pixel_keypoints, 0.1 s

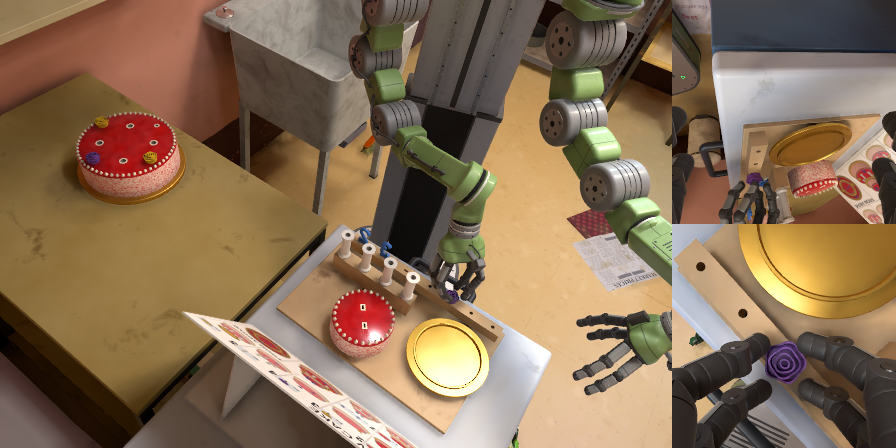R 252 143 1118, -2 86 51, -97 10 -21, 17, tips 19 -16 147, 18 17 147, -18 18 146, -18 -17 147. L 480 249 996, -66 43 62, -40 49 -77, 126, tips 19 74 146, 18 -74 146, -18 -74 146, -18 74 146. Base. Camera 990, 10 -63 -77

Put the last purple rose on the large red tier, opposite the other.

R623531506620599505609601507t500505500i500495500m500496500r500505500 L812664500t500500500i500500500m500501500r500499500 B500500500
